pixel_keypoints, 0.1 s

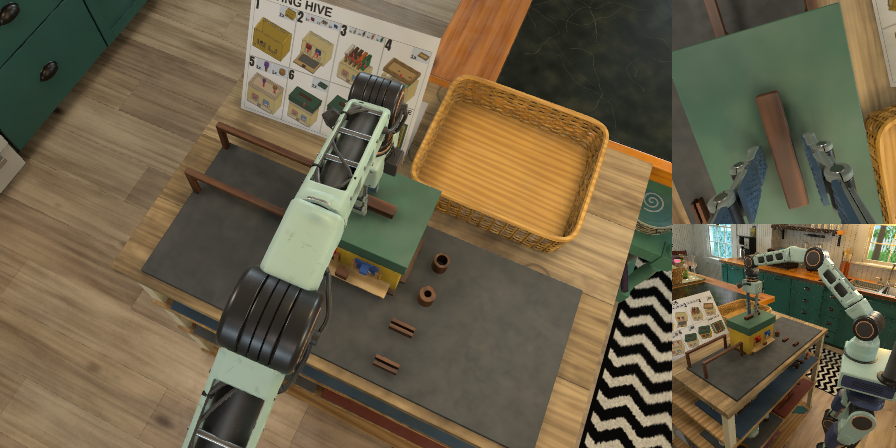R 55 -54 1028, 0 42 91, 43 -82 38, 40. Base. Camera 1131, 0 -42 -91

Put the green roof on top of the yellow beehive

R528402457516479458533429464 B500500500
